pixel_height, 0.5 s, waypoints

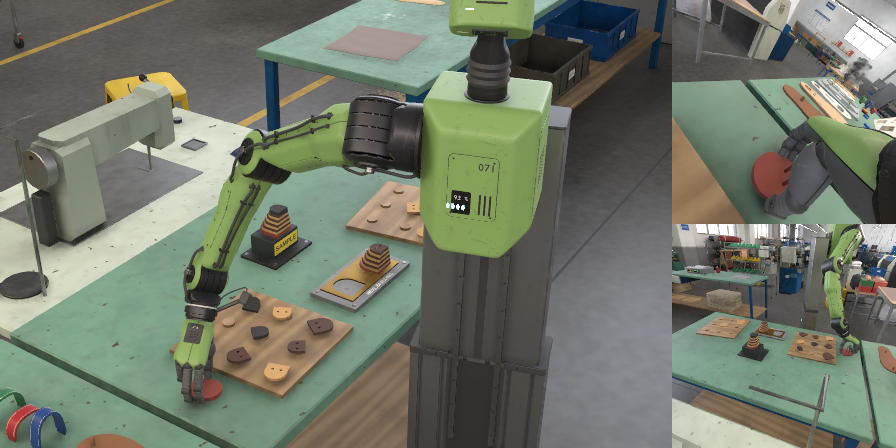R -279 1269 1574, -2 100 0, -23 -1 -97, 56, tips 15 7 124, 23 76 125, 6 79 125, -10 40 62. Base. Camera 1283, 0 49 87, 100 1 0

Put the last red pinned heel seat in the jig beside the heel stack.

R190358104490488462485t501516499i500492499m500493499r500501496 B500500500
